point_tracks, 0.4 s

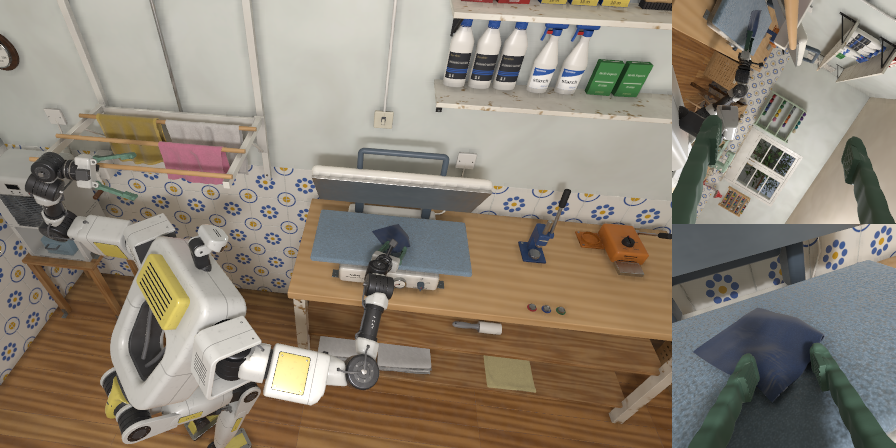R 239 98 1684, 39 -31 87, 90 30 -30, 55. L -652 -151 1342, 99 11 13, 15 -91 -39, 124. Camera 2213, 1 -72 -69
0: (385.8, 258.8, 1.580)
1: (385.7, 244.4, 1.696)
2: (403.3, 250.4, 1.673)
10: (91.5, 171.1, 1.327)
11: (130.3, 153.8, 1.314)
12: (132.1, 196.7, 1.370)

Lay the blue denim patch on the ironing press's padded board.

0: (386.0, 257.1, 1.574)
1: (385.9, 242.9, 1.690)
2: (403.6, 248.9, 1.667)
